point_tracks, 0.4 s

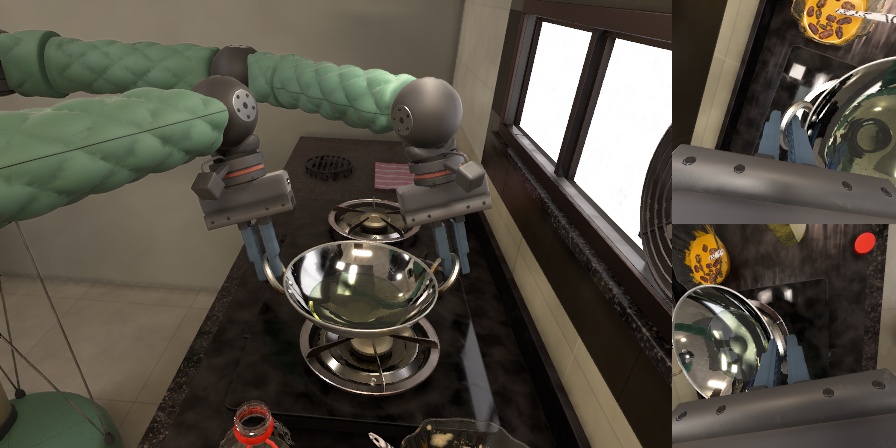R -90 59 600, 24 94 23, -97 24 6, 9. L 164 57 616, 24 94 23, -97 23 5, 10. Camera 499, 3 -88 -47
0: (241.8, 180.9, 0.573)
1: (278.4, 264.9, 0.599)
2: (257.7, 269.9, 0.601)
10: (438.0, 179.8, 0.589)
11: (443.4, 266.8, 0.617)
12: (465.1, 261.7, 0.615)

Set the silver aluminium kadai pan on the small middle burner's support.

0: (242.3, 180.4, 0.573)
1: (275.6, 265.2, 0.599)
2: (261.2, 268.7, 0.601)
10: (439.0, 179.7, 0.589)
11: (448.0, 265.7, 0.617)
12: (462.7, 262.3, 0.616)
